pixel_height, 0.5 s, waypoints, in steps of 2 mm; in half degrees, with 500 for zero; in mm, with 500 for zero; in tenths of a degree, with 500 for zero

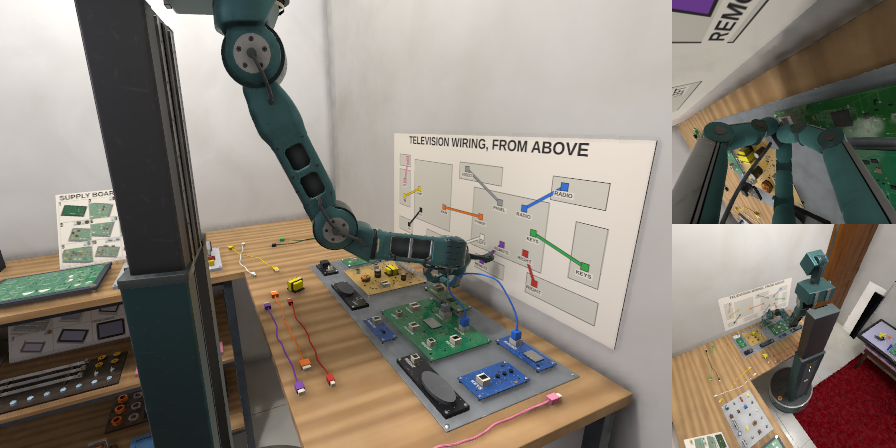R 279 443 903, 1 81 58, -58 48 -66, 7, tips 0 -16 150, 0 0 146, -16 9 151. Base. Camera 1294, -1 28 96, 100 5 0

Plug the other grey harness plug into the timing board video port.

R441279425497500500493t500524485i500500502m533481475 B500500500
